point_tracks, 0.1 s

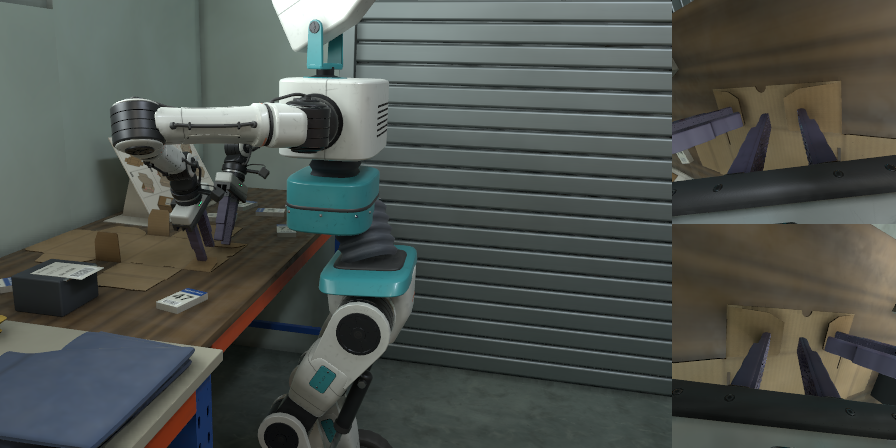R -304 38 1612, -13 97 -22, -19 -24 -95, 40. L -329 63 1511, 8 75 66, -21 66 -72, 40. Base. Camera 483, 3 -97 -25
0: (229.2, 194.4, 1.639)
1: (225.9, 239.6, 1.641)
2: (217.5, 234.7, 1.584)
10: (192.8, 212.0, 1.432)
11: (199.8, 256.6, 1.490)
12: (208.6, 240.1, 1.533)
base: (0.000, 0.000, 0.000)

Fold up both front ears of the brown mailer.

0: (229.3, 185.8, 1.633)
1: (226.7, 231.0, 1.641)
2: (218.2, 226.9, 1.584)
10: (192.1, 202.4, 1.426)
11: (198.1, 248.6, 1.479)
12: (207.3, 233.0, 1.524)
